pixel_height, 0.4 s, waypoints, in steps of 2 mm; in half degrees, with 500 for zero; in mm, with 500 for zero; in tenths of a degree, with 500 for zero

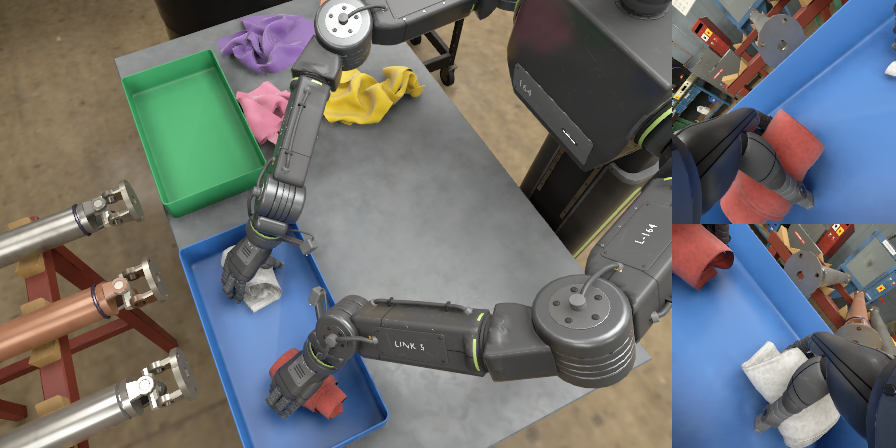R -172 836 337, 3 100 2, -77 4 -64, 81, tips 13 -11 103, 17 89 104, 4 89 105, -11 90 103, -24 88 86. L -88 835 158, 3 100 2, 84 -4 54, 81, tips 13 11 103, 17 -89 104, 3 -90 105, -11 -90 102, -24 -87 86. Base. Camera 1679, -3 88 48, 100 3 0

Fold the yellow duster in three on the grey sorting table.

R246288423500500501500t500501500i500501500m500500500r500500500l500500500 L286387424499500501499t500500500i500501500m500500501r500500500l500499500 B500500500
